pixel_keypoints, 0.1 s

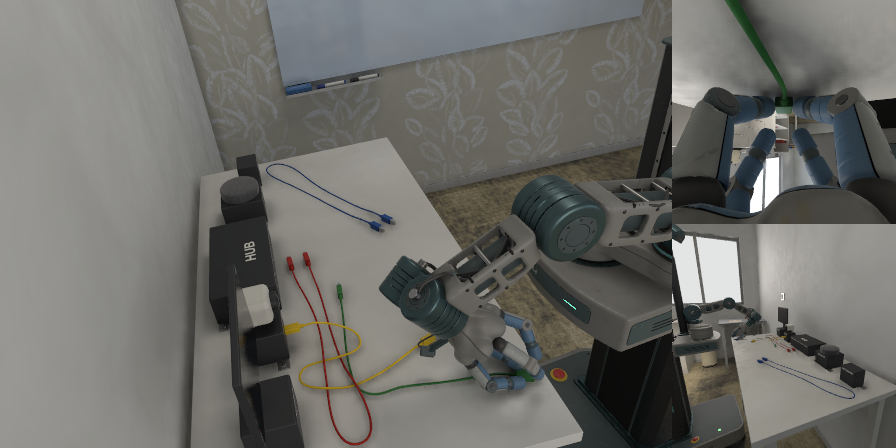R 321 243 890, 79 56 23, 54 -83 15, 33, tips 0 -26 157, 25 0 157, 0 26 158, -26 0 158. Base. Camera 778, -13 -81 -57

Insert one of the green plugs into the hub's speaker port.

R635658500680728502691696500t500505500i495500500m500494500r506500500 B500500500
